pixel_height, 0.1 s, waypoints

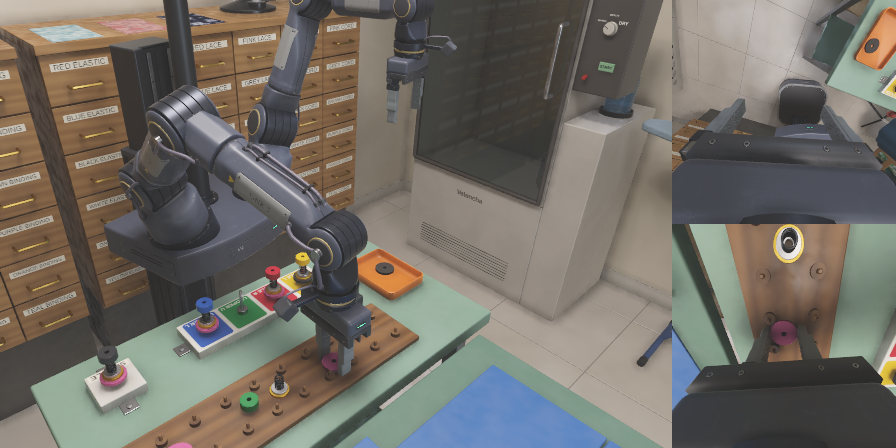R 5 601 603, 0 100 0, -67 0 74, 38. L 161 364 1141, 0 100 0, -54 0 -84, 110. Base. Camera 624, 1 50 86, 100 -1 0

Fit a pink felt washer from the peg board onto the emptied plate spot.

R331336064499500499494 L403109259500500500500 B501500500
